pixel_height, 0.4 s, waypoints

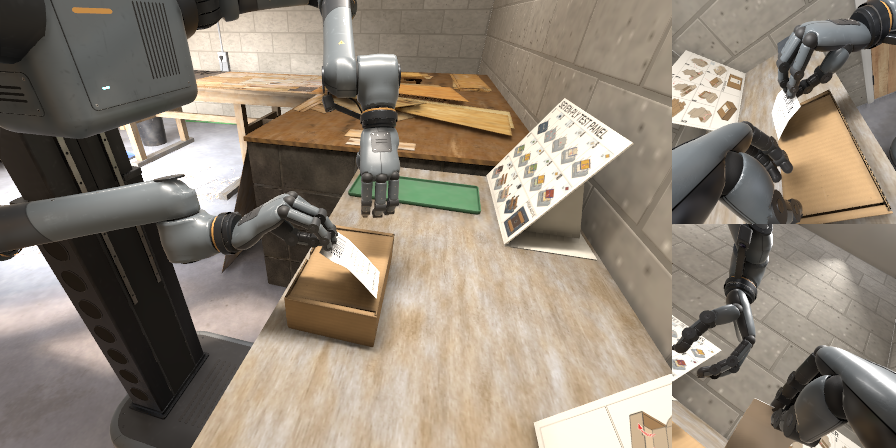R -14 286 416, 89 46 -8, 46 -89 -4, 0, tips 17 38 123, 24 50 125, 6 52 125, -13 50 120. L 62 293 541, -1 99 17, -7 -17 98, 30, tips 17 -23 124, 26 -70 125, 6 -70 125, -15 -71 121. Base. Camera 454, 0 53 85, 100 0 0

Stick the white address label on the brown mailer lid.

R340227159500499501500t502508498i499494498m500497499r500501501 L367202160500500500501t500500500i500499500m500499501r500499500 B500500500
